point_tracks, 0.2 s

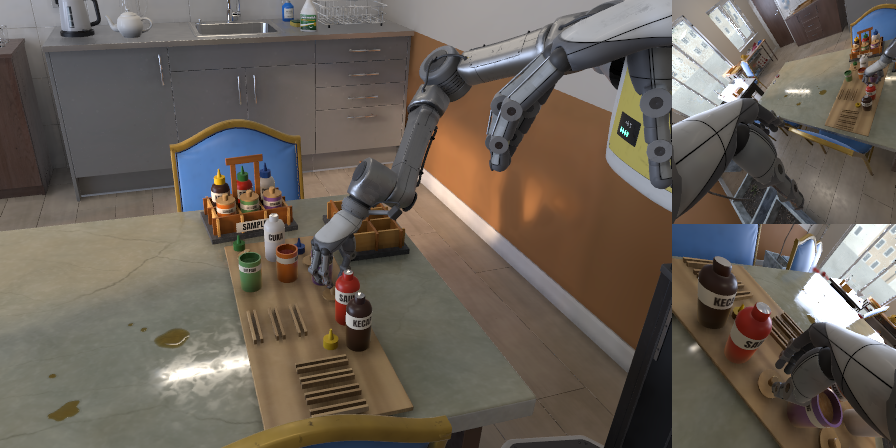R -3 119 1271, -1 89 46, -82 26 -51, 21, tips 16 32 134, 25 69 135, 7 70 135, -11 43 71. L 202 -54 478, -1 88 47, 94 17 -30, 104, tips 9 10 133, 25 -112 135, 7 -113 135, -11 -113 131. Base. Camera 763, 1 -88 -47
0: (334.2, 228.9, 1.216)
1: (341.1, 274.3, 1.282)
2: (325.8, 279.9, 1.261)
3: (0.016, 0.032, 0.134)
4: (0.025, 0.069, 0.135)
5: (0.007, 0.070, 0.135)
6: (-0.011, 0.043, 0.071)
10: (615.0, 3.4, 0.421)
11: (662.8, 168.4, 0.459)
12: (503.1, 147.5, 0.496)
13: (0.009, 0.010, 0.133)
14: (0.025, -0.112, 0.135)
15: (0.007, -0.113, 0.135)
16: (-0.011, -0.113, 0.131)
base: (0.000, 0.000, 0.000)

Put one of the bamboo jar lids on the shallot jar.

0: (334.1, 231.5, 1.218)
1: (341.2, 276.5, 1.284)
2: (325.8, 282.2, 1.263)
3: (0.015, 0.032, 0.134)
10: (614.7, 3.6, 0.421)
11: (662.6, 168.6, 0.459)
12: (502.9, 147.7, 0.496)
